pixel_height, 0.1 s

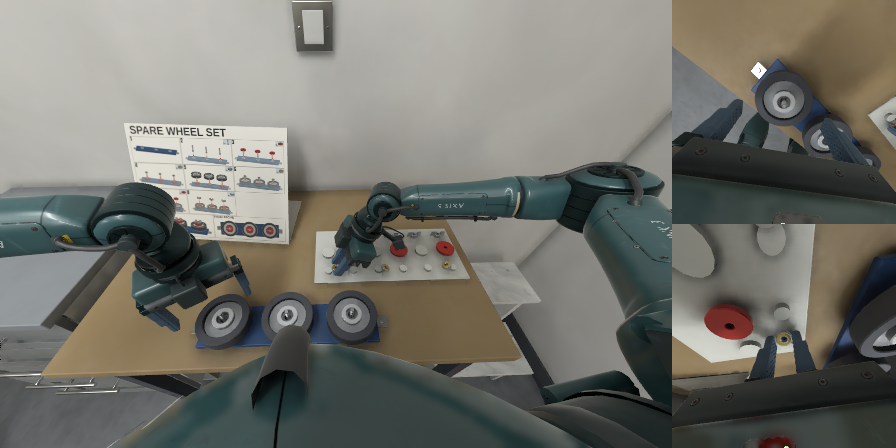R 5 457 317, -42 91 -7, 14 -1 -99, 23. L -218 378 180, 0 100 0, 84 0 54, 109. Base. Head -10 45. Camera 483, 0 70 71, 100 0 0

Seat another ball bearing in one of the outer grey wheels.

R337265026500500500477 L211303105500500500500 B500500500
